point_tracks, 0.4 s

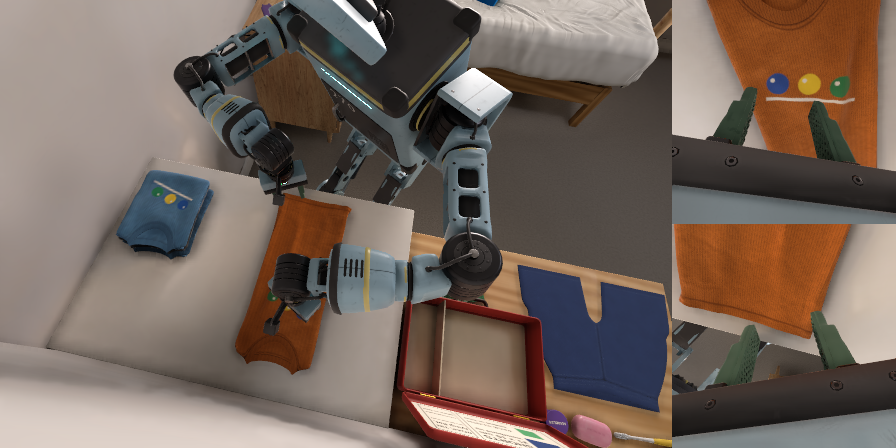R -125 -76 924, 6 42 91, -96 26 -5, 52. L -96 197 797, -8 48 88, -76 -60 26, 53. Base. Camera 915, 5 -44 -90
0: (280.4, 171.0, 0.815)
1: (302.3, 192.0, 0.926)
2: (276.8, 198.7, 0.922)
10: (293.2, 290.7, 0.692)
11: (283.7, 295.8, 0.806)
12: (305.9, 316.3, 0.787)
base: (0.000, 0.000, 0.000)

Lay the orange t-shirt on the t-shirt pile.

0: (272.3, 187.2, 0.800)
1: (292.1, 203.0, 0.917)
2: (268.5, 215.6, 0.902)
10: (310.5, 280.1, 0.710)
11: (299.8, 283.5, 0.827)
12: (315.4, 308.8, 0.802)
